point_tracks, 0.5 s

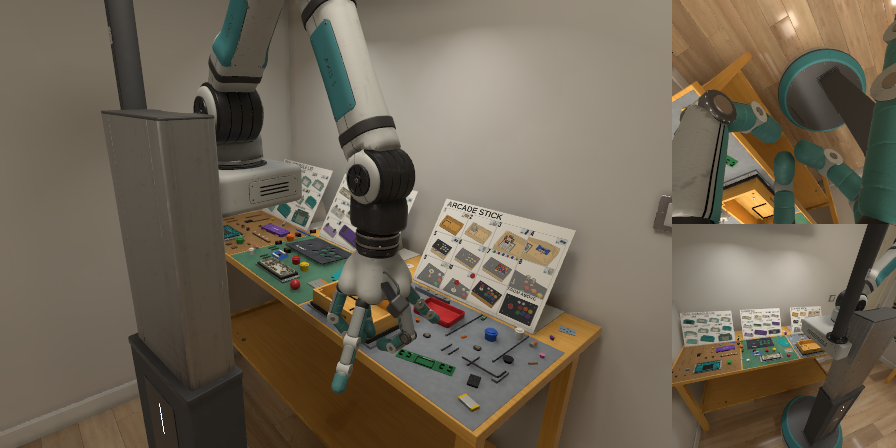R 55 177 598, -1 95 32, -72 -23 66, 18, tips 0 -17 133, 110 -36 132, 10 14 132, -10 14 132, -110 -36 132. Base. Camera 1465, 1 -95 -31
0: (375.0, 268.5, 0.560)
1: (381.8, 347.7, 0.586)
2: (362.0, 336.9, 0.611)
3: (0.000, -0.017, 0.133)
4: (0.110, -0.036, 0.132)
5: (0.010, 0.014, 0.132)
6: (-0.010, 0.014, 0.132)
7: (-0.110, -0.036, 0.132)
base: (0.000, 0.000, 0.000)

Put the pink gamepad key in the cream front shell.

0: (374.6, 268.5, 0.560)
1: (381.7, 347.8, 0.585)
2: (361.6, 336.9, 0.611)
4: (0.113, -0.037, 0.128)
5: (0.010, 0.014, 0.133)
6: (-0.010, 0.014, 0.133)
7: (-0.113, -0.037, 0.128)
base: (-0.016, -0.079, -0.002)
